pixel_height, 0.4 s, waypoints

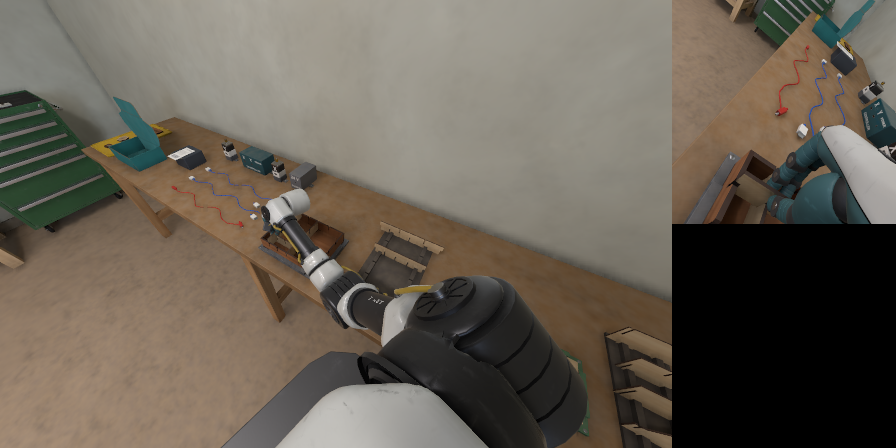R -225 621 554, -6 100 5, -83 -7 55, 0, tips 16 38 124, 24 52 126, 7 52 126, -10 43 56, -22 42 51. Base. Head -42 46. Camera 704, 0 73 69, 100 0 0

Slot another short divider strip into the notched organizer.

R275232073500500500501t502516494i498492497m498492496r500499500l500500500 B500500500 E500500
